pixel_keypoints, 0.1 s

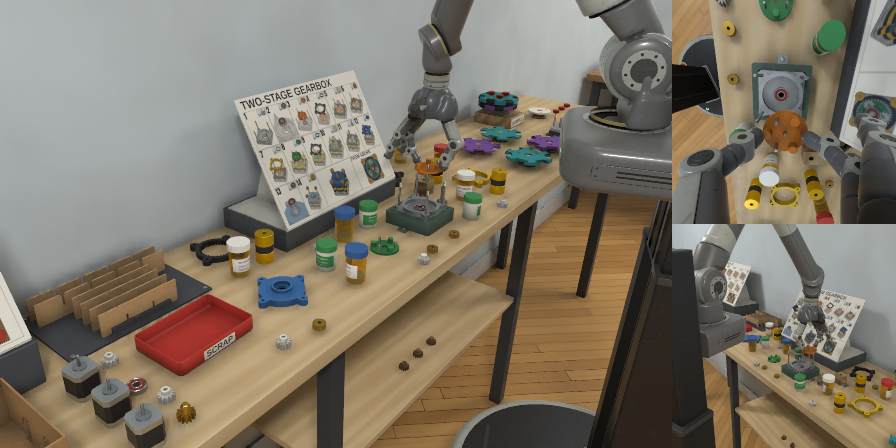R 227 -160 1468, -1 90 44, -78 -29 56, 52, tips 0 -39 176, 30 99 175, 0 36 177, -30 99 175. Base. Camera 647, 1 -90 -44

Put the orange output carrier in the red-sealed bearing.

R591344488598421490577413485t500511497i500500500m500483496r500500500
